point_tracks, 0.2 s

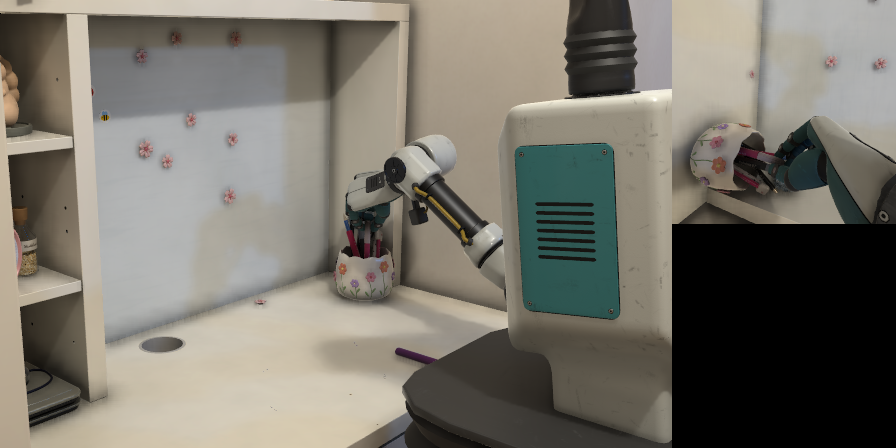R 60 -2 1566, 3 51 86, -100 -2 4, 0, tips 21 35 125, 21 56 126, 5 43 114, -10 38 106, -21 42 98. Camera 513, 1 -97 -23
0: (367.0, 187.4, 1.463)
1: (371.8, 222.2, 1.566)
2: (361.3, 221.9, 1.566)
3: (0.021, 0.035, 0.125)
4: (0.021, 0.056, 0.126)
5: (0.005, 0.043, 0.114)
6: (-0.010, 0.038, 0.106)
7: (-0.021, 0.042, 0.098)

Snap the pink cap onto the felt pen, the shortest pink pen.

0: (363.7, 190.9, 1.470)
1: (371.8, 228.8, 1.567)
2: (361.1, 229.3, 1.568)
3: (0.022, 0.039, 0.124)
4: (0.021, 0.051, 0.125)
5: (0.005, 0.043, 0.115)
6: (-0.010, 0.039, 0.107)
